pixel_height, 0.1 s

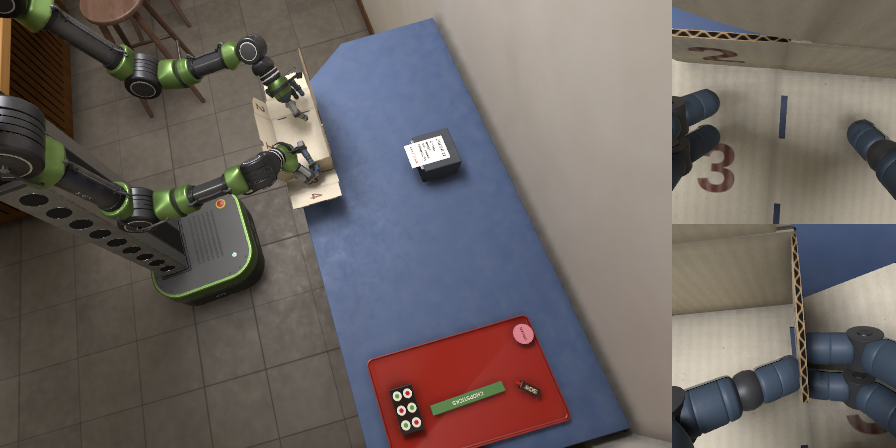R -160 1100 601, 66 73 17, 25 -1 -97, 0, tips 0 2 124, 12 16 128, -12 16 129. L -213 1096 817, 40 91 9, 25 -2 -97, 76, tips 0 47 146, 12 -45 147, -12 -46 147. Base. Camera 1137, -8 93 34, 100 9 0

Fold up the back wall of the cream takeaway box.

R315165026501500502501t500509494i500490496m500487493 L297089041496503492501t500500500i500500500m500500500 B500500500
